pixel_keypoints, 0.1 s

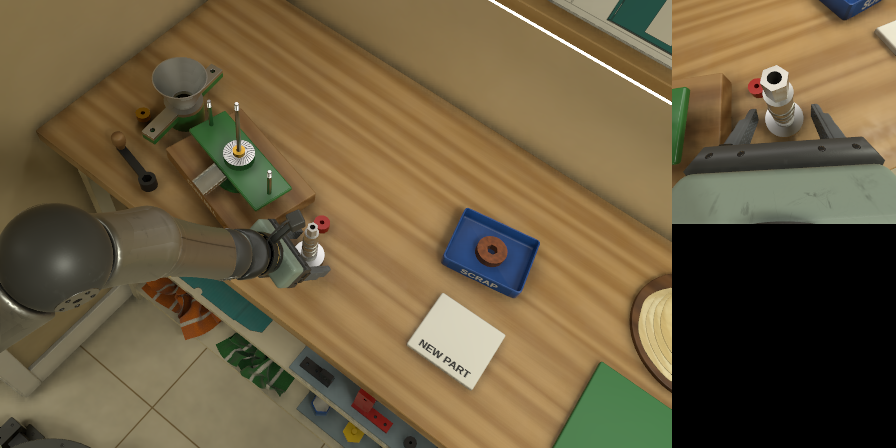R -48 49 1144, 51 2 86, 57 74 -35, 76. Base. Camera 1052, 10 -48 -87

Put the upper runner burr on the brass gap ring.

R431546509456514508486576508 B500500500
